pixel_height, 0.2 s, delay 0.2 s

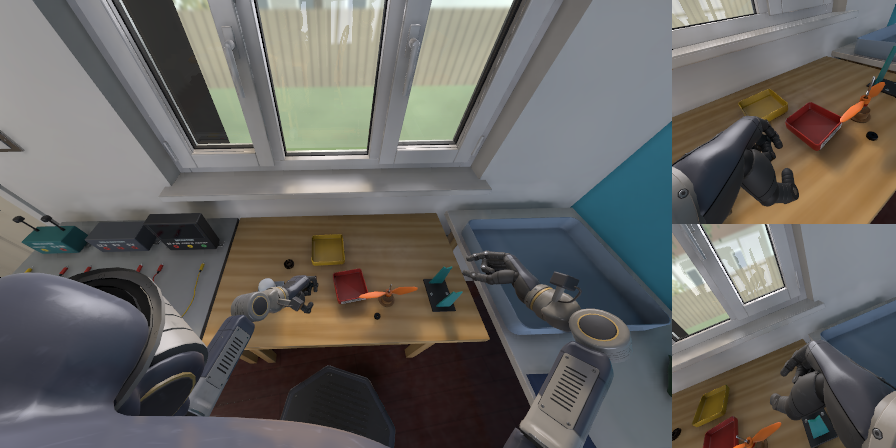R 346 515 281, -71 57 42, 51 0 86, 17, tips 15 24 125, 15 69 125, 6 43 74, -10 40 66, -21 39 60. L -69 711 270, 46 88 -10, -23 1 -97, 20, tips 16 -22 106, 17 -70 108, 6 -44 75, -10 -40 66, -22 -39 59. Base. Camera 787, 0 78 63, 100 0 0

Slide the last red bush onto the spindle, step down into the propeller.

R469265271500500500501t500499500i500500500m500500500r500500501l500500500 L307293030506504528498t500498500i500500500m500500500r500500501l500500500
